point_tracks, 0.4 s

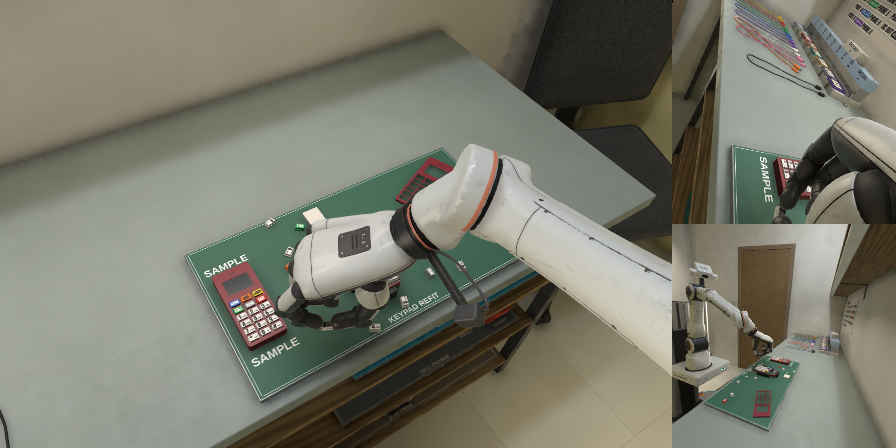R -13 135 710, -12 62 78, -99 -7 -10, 0, tips 24 51 155, 25 82 157, 9 63 95, -14 59 85, -30 57 77. Base. Camera 688, 5 -63 -77
0: (336.3, 274.7, 0.617)
1: (332.8, 323.2, 0.711)
2: (318.1, 322.4, 0.709)
3: (0.024, 0.051, 0.155)
4: (0.025, 0.082, 0.157)
5: (0.009, 0.063, 0.095)
6: (-0.014, 0.059, 0.085)
7: (-0.030, 0.057, 0.077)
base: (0.000, 0.000, 0.000)

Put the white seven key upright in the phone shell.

0: (372.7, 226.6, 0.667)
1: (365.2, 278.4, 0.760)
2: (352.6, 281.7, 0.754)
3: (0.025, 0.054, 0.154)
4: (0.026, 0.080, 0.156)
